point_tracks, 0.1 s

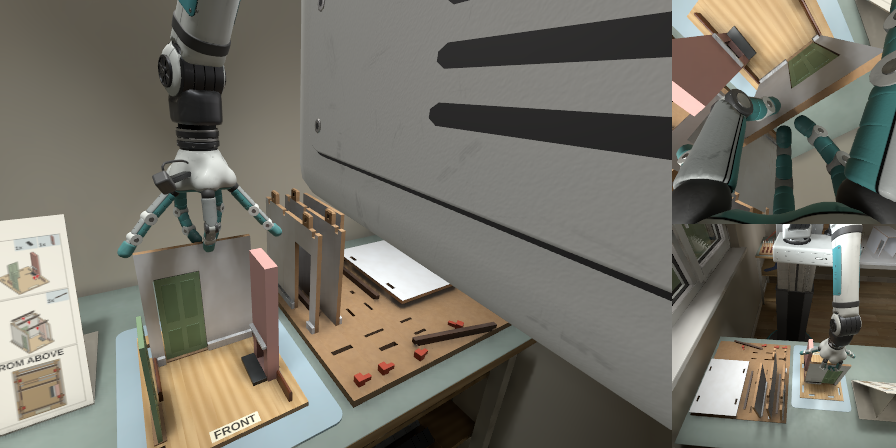R -216 25 554, -6 94 35, -51 -33 80, 23, tips 0 -20 146, 112 -37 129, 12 16 147, -11 16 147, -110 -36 132. Base. Camera 469, 5 -93 -36
0: (199.5, 166.1, 0.512)
1: (207.8, 242.8, 0.537)
2: (202.7, 233.3, 0.571)
3: (0.000, -0.020, 0.146)
4: (0.112, -0.037, 0.129)
5: (0.012, 0.016, 0.147)
6: (-0.011, 0.016, 0.147)
7: (-0.110, -0.036, 0.132)
base: (0.000, 0.000, 0.000)

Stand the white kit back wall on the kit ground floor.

0: (205.4, 147.8, 0.513)
1: (212.9, 225.4, 0.536)
2: (209.1, 217.0, 0.572)
4: (0.112, -0.036, 0.130)
5: (0.013, 0.017, 0.146)
6: (-0.011, 0.016, 0.146)
7: (-0.112, -0.037, 0.130)
